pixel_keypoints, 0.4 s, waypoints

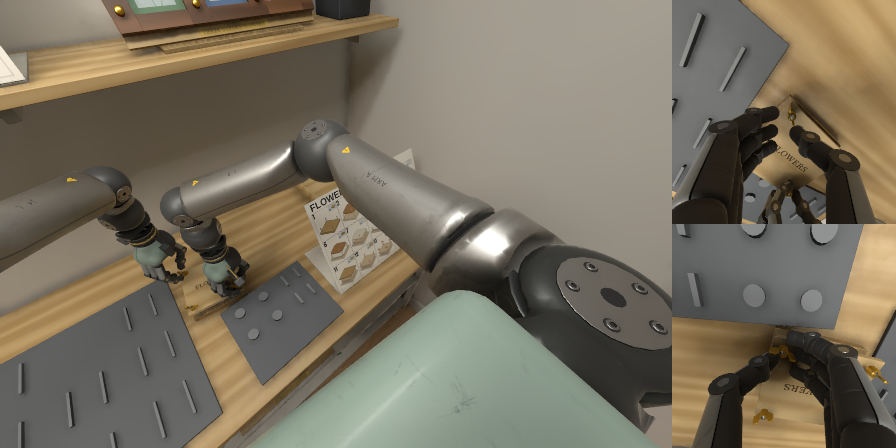R -287 168 692, -1 66 75, -62 58 -52, 16, tips 0 -14 144, 23 12 146, 0 19 147, -23 12 146. L -449 129 685, -1 65 76, 30 -72 63, 12, tips 0 16 145, 23 -14 147, 0 -15 147, -23 -14 147. Base. Head -34 49. Camera 698, 0 -66 -75

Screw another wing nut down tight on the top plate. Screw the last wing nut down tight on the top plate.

R385554507403584500396592512t500503499i500500500m500493499r500500500 L316530496345559501335577492t500501500i500499500m500500500r500500500 E501500
